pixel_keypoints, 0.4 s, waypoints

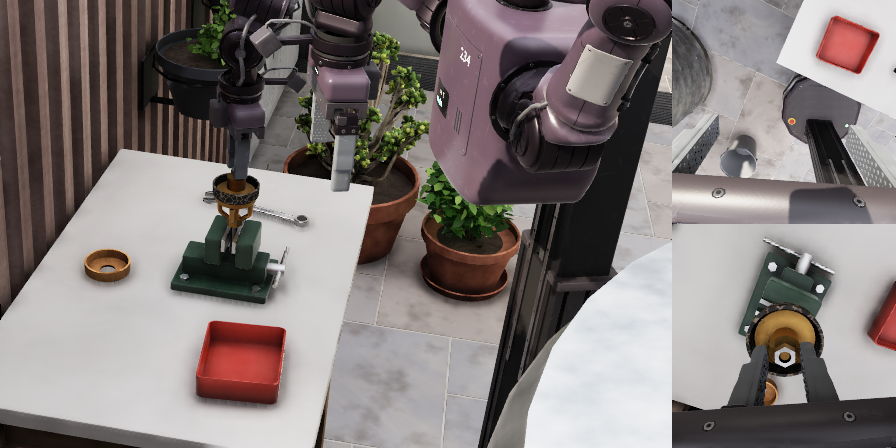R -157 -93 1728, -9 85 51, 35 51 -78, 27. L -7 -80 1265, -9 85 51, -21 -52 83, 110. Base. Camera 1839, 9 -85 -51

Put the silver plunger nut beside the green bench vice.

R405309500400408494402416506 L502255500482360500504437500 B500500500
